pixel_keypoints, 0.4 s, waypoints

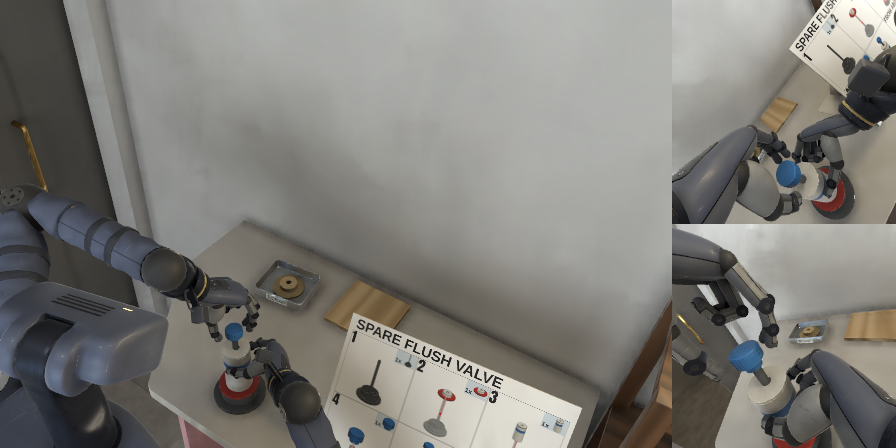R -195 279 1184, -82 20 53, 34 -58 74, 32, tips 21 14 124, 15 78 125, 6 45 63, -10 43 56, -22 41 51. L -200 205 1127, -5 78 62, -84 31 -45, 46, tips 15 -16 125, 24 -78 126, 6 -77 125, -10 -41 66, -22 -39 60. Base. Camera 1078, 4 -78 -63

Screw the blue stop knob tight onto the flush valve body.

R450695502401713507409693497t499532492i504469491m500500500r500500500l500500500 L394590500394673493402639507t500496500i500502500m500502500r500500500l500500500 B500500500
